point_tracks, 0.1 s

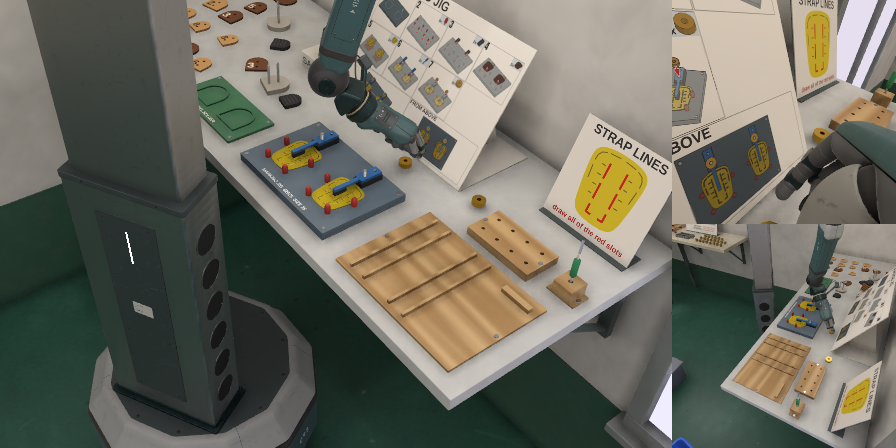R 140 -151 1587, 26 40 88, 80 41 -43, 24, tips 15 20 124, 15 74 126, 6 43 74. Base. Camera 1823, 2 -74 -67
0: (393.7, 115.7, 1.482)
1: (396.6, 143.1, 1.597)
2: (415.1, 151.2, 1.578)
3: (0.015, 0.020, 0.124)
4: (0.015, 0.074, 0.126)
5: (0.006, 0.043, 0.074)
base: (0.000, 0.000, 0.000)

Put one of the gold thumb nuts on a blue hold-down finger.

0: (392.8, 121.2, 1.488)
1: (395.9, 148.2, 1.603)
2: (414.2, 156.3, 1.584)
3: (0.015, 0.020, 0.125)
4: (0.015, 0.073, 0.126)
5: (0.006, 0.043, 0.075)
